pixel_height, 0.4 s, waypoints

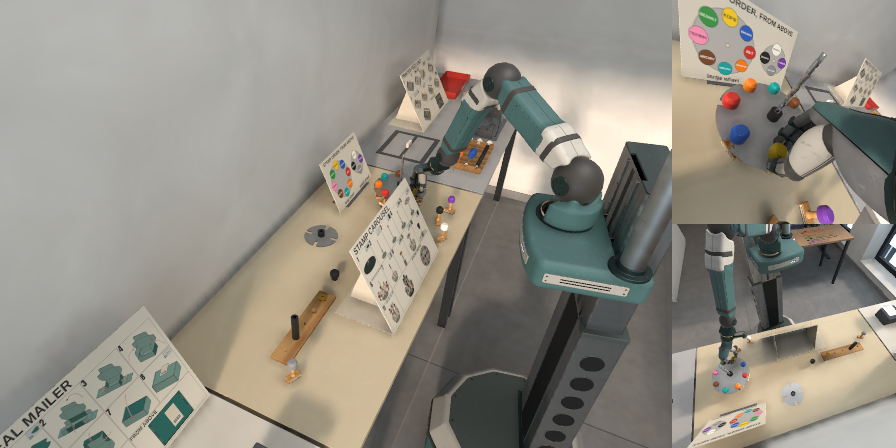R 308 1023 1547, -12 99 -4, -26 1 96, 20, tips 16 27 124, 24 62 125, 6 61 125. Base. Camera 1139, 0 61 79, 100 -1 0

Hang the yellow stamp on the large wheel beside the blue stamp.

R409193111502490499485t500511497i499497499m500493497 B500500500
